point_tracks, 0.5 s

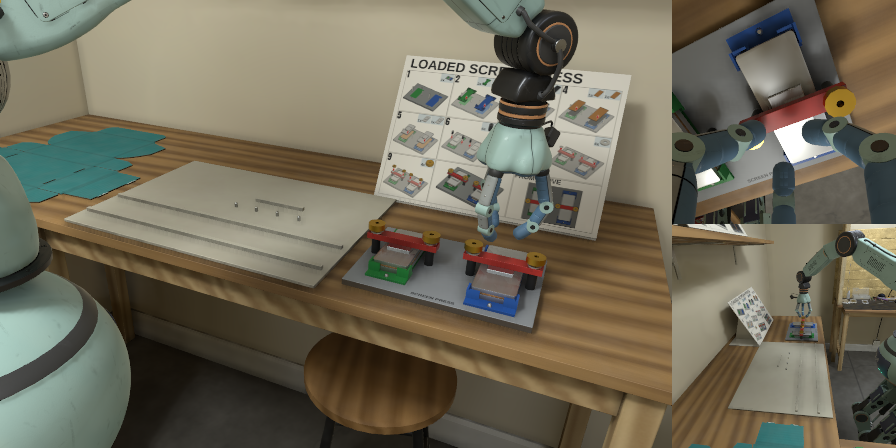R 234 4 770, -3 90 43, 20 43 -88, 33, tips 0 -24 147, 21 12 147, -21 12 147. Base. Camera 424, 3 -90 -42
0: (515.2, 143.6, 0.718)
1: (492.1, 217.7, 0.793)
2: (509.6, 233.7, 0.747)
3: (0.000, -0.024, 0.147)
4: (0.021, 0.012, 0.147)
5: (-0.021, 0.012, 0.147)
base: (0.000, 0.000, 0.000)

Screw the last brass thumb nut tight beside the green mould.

0: (555.8, 158.8, 0.703)
1: (528.1, 233.1, 0.777)
2: (550.3, 250.1, 0.732)
3: (0.000, -0.023, 0.146)
4: (0.021, 0.012, 0.146)
